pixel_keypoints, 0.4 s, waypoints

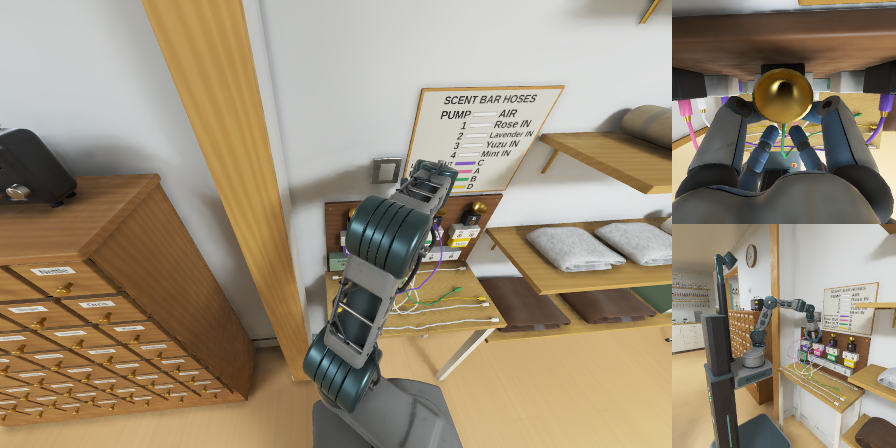R 208 25 757, -3 52 85, 74 58 -33, 27, tips 0 -23 158, 23 0 157, 0 23 157, -23 0 158. Base. Camera 810, 0 -75 -66

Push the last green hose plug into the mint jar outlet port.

R591491357572516381582528381t500499500i500500500m500501500r500500501 B500500500
